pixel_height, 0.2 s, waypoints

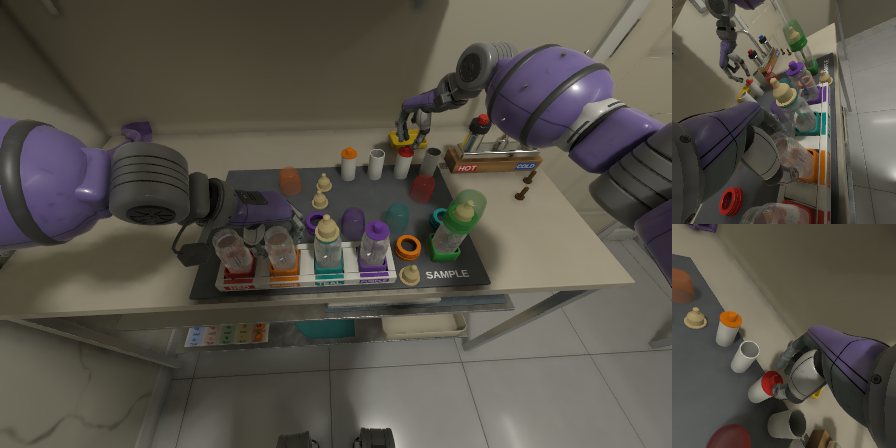R 182 366 540, 0 100 0, -51 0 86, 23, tips 15 28 124, 24 66 125, 6 66 125, -10 40 66. L -103 382 246, 0 100 1, -80 0 -60, 45, tips 15 -17 124, 24 -76 126, 6 -76 125, -10 -43 56. Base. Head -3 53. Camera 488, 0 80 61, 100 0 0

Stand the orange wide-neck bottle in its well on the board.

R407143109501499500499t500501499m500499499r500500500 L278243105500498500502t500501500i500499500m500499500r500500500 B500499500
